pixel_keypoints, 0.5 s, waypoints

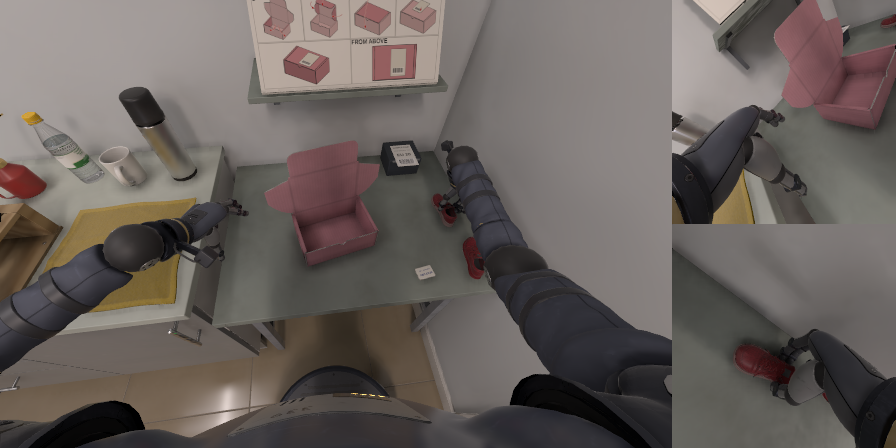R 368 -51 824, -26 59 76, 96 6 27, 30, tips 16 22 124, 24 68 126, 7 68 126, -10 42 56, -22 42 51. L -249 23 599, 8 39 92, -28 89 -35, 96, tips 15 13 123, 24 -106 124, 6 -106 125, -10 -40 66, -22 -39 60. Base. Head -3 54. Camera 671, 0 -59 -81

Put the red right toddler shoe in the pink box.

R640416439609460447619461444t501518496i499491498m499491497r500501499l500500500 L367480500t500500501i500500500m500500500r500500500l500500499 B500500500 E499500
